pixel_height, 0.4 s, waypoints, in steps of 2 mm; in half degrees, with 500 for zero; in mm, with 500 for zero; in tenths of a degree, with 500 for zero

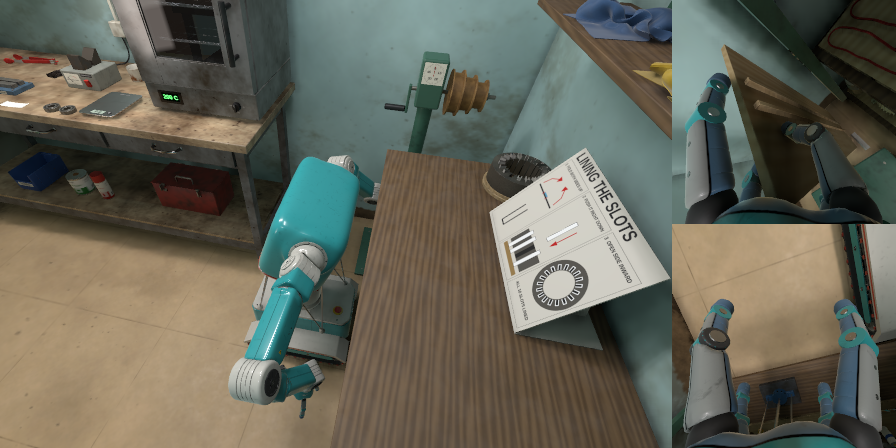R -97 1247 392, -25 97 6, 93 22 28, 126, tips 0 -73 123, 72 0 123, 0 72 123, -72 0 123. L 652 1097 1114, 78 61 -17, -28 10 -95, 3, tips 0 5 122, 75 0 122, 0 -12 122, -89 0 115. Base. Camera 1605, 2 71 71, 100 -3 0

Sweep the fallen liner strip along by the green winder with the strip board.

R297392179500500500500t500500500i500500500m500500500r500500500 L462223254500500499497t500477482i500500500m500534470r504500503 B500500500
